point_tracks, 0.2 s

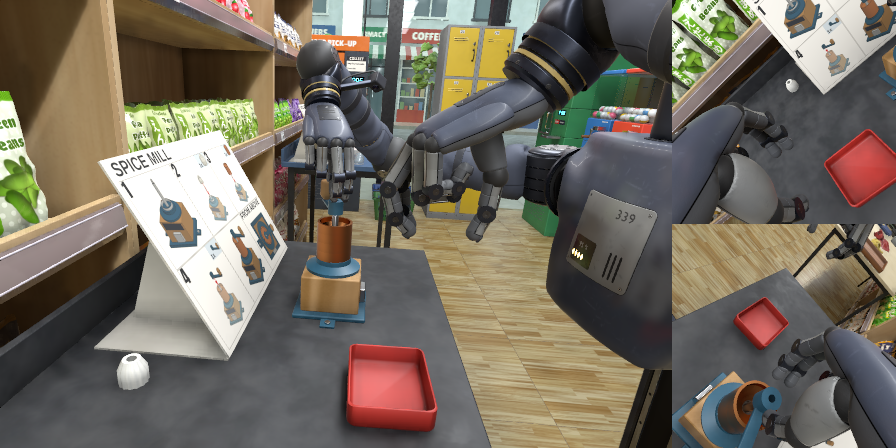R 0 -55 669, -4 95 31, 22 31 -93, 31, tips 15 24 124, 24 70 125, 6 70 125, -10 40 66, -22 39 60. L 101 0 398, -5 95 31, 98 10 -15, 46, tips 15 -16 124, 24 -77 125, 6 -78 125, -10 -40 66, -21 -39 59. Base. Camera 1198, 4 -95 -31
0: (338.1, 111.9, 0.632)
1: (331.9, 185.4, 0.693)
2: (338.8, 192.7, 0.646)
3: (0.015, 0.024, 0.124)
4: (0.024, 0.070, 0.125)
5: (0.006, 0.070, 0.125)
6: (-0.010, 0.040, 0.066)
7: (-0.022, 0.039, 0.060)
10: (458.6, 91.9, 0.361)
11: (476.6, 226.6, 0.393)
12: (406.0, 219.6, 0.403)
13: (0.015, -0.016, 0.124)
14: (0.024, -0.077, 0.125)
15: (0.006, -0.078, 0.125)
16: (-0.010, -0.040, 0.066)
17: (-0.021, -0.039, 0.059)
base: (0.000, 0.000, 0.000)

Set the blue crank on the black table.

0: (338.4, 111.5, 0.634)
1: (331.9, 184.9, 0.694)
2: (338.9, 192.2, 0.646)
3: (0.015, 0.023, 0.124)
6: (-0.010, 0.041, 0.065)
7: (-0.021, 0.039, 0.060)
10: (458.7, 91.3, 0.363)
11: (476.7, 225.6, 0.395)
12: (406.1, 218.6, 0.405)
15: (0.006, -0.077, 0.126)
